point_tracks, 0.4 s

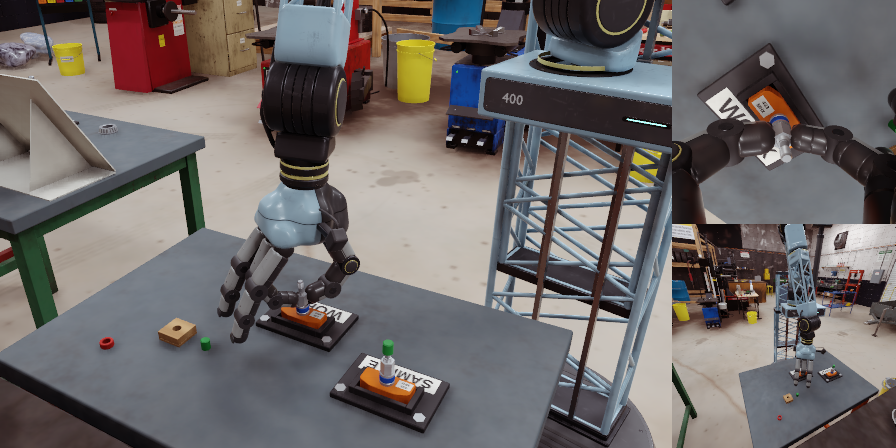R -48 105 801, -5 90 43, -91 14 -40, 9, tips 0 -19 157, 30 94 177, 0 14 160, -30 95 176. Camera 1353, -2 -89 -46
0: (301.8, 220.7, 0.749)
1: (309.6, 298.6, 0.807)
2: (289.5, 302.8, 0.795)
3: (0.000, -0.019, 0.157)
4: (0.030, 0.094, 0.177)
5: (0.000, 0.014, 0.160)
6: (-0.030, 0.095, 0.176)

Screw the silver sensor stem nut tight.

0: (301.3, 222.6, 0.746)
1: (305.8, 302.0, 0.800)
2: (293.1, 297.5, 0.807)
3: (0.000, -0.014, 0.155)
5: (0.000, 0.009, 0.156)
